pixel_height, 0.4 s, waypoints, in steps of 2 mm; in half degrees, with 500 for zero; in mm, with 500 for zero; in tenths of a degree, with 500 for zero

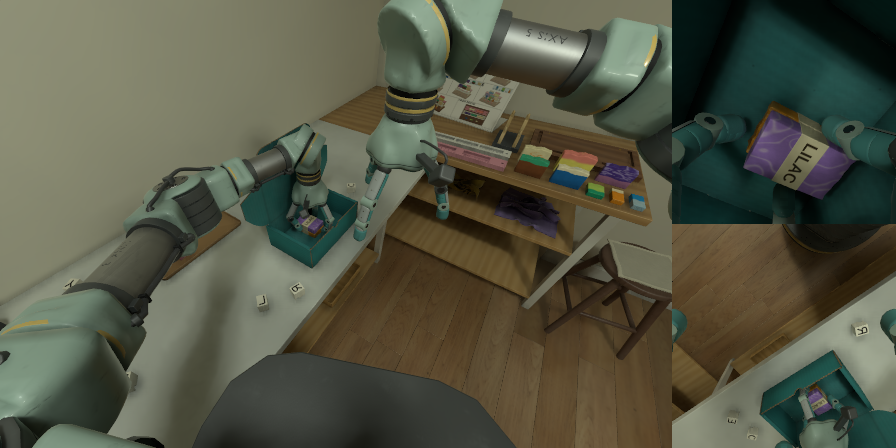R 89 289 334, 0 100 0, -98 0 20, 142, tips 0 -82 147, 71 41 147, -71 41 147. L -66 537 545, 0 100 0, -90 0 -43, 62, tips 0 39 146, 34 -20 147, -34 -19 146. Base. Camera 1371, 0 70 71, 100 0 0

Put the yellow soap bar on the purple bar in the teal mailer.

R390204541 L311202457t500501500i501499500m498499500 B500500500
